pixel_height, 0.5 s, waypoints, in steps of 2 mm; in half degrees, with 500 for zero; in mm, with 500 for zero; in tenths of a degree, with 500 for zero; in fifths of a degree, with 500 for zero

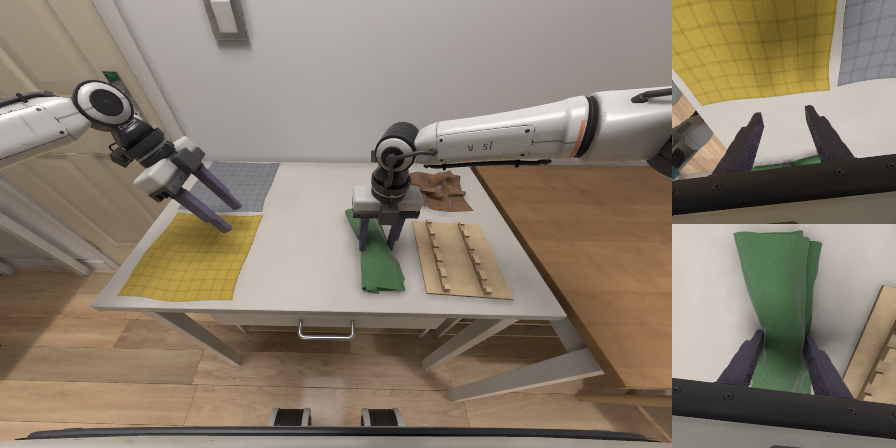R 97 441 327, -1 100 0, 100 1 0, 57. L -243 368 357, 43 90 0, 2 0 100, 60. Base. Head 0 48. Camera 1260, 0 74 67, 100 0 0

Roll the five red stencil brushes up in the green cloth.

R389247408499502500492 L229214446 B500500500
